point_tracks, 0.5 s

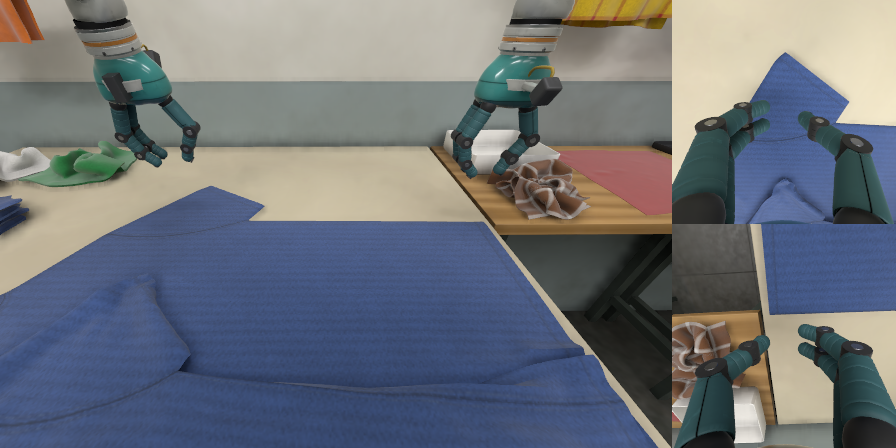R 232 -92 424, -1 81 58, -100 0 -1, 31, tips 0 -25 146, 12 24 147, -12 24 147. L -272 -117 451, 1 68 74, 100 -2 0, 31, tips 0 25 146, 12 -23 147, -12 -24 147. Base. Head 0 35. Camera 1058, 0 -81 -58
0: (514.4, 77.1, 0.354)
1: (500.6, 163.9, 0.424)
2: (468.1, 163.8, 0.424)
3: (0.000, -0.025, 0.146)
4: (0.012, 0.024, 0.147)
5: (-0.012, 0.024, 0.147)
10: (129.0, 74.1, 0.362)
11: (185.7, 152.0, 0.451)
12: (154.9, 152.6, 0.451)
13: (0.000, 0.025, 0.146)
14: (0.012, -0.023, 0.147)
15: (-0.012, -0.024, 0.147)
base: (0.000, 0.000, 0.000)
head: (-0.001, 0.619)

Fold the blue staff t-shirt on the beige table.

0: (514.3, 77.3, 0.354)
1: (500.5, 164.0, 0.424)
2: (468.0, 163.9, 0.424)
10: (128.8, 74.0, 0.362)
11: (185.6, 152.1, 0.451)
12: (154.7, 152.6, 0.451)
13: (0.000, 0.024, 0.146)
base: (0.018, 0.000, 0.000)
